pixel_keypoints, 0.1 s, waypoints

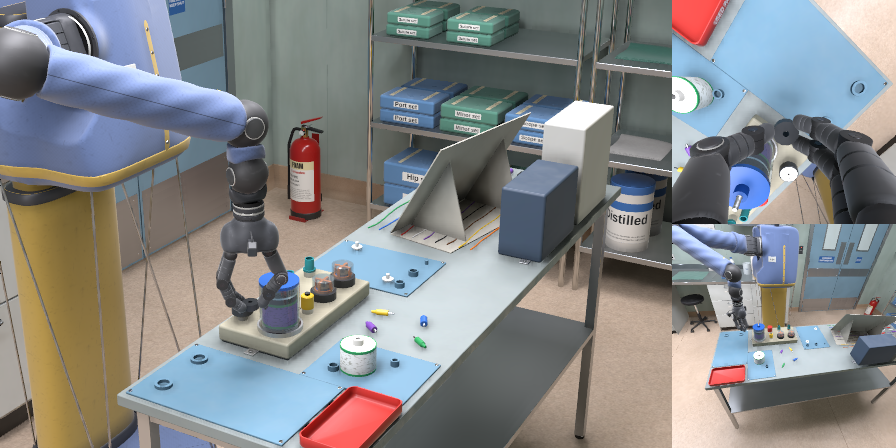R -166 148 2099, 0 92 39, -100 3 -8, 21, tips 0 -23 175, 15 20 178, -15 22 178. Base. Camera 1052, 0 -92 -38

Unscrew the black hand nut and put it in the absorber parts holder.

R412545503421628502408628503t500526488i500480492m500479492 B500499500
